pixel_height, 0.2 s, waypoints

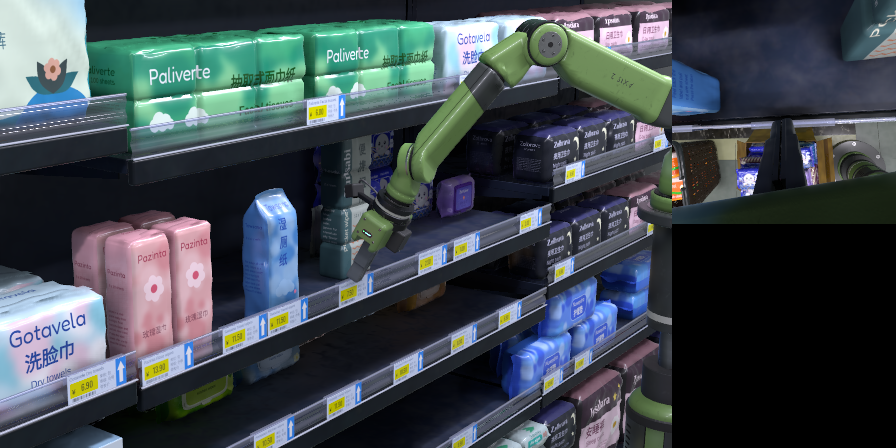R 30 534 1767, -42 88 21, 46 0 89, 0. Camera 572, 0 24 97, 100 -1 0

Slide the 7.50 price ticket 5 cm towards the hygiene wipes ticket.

R364276036500500500501
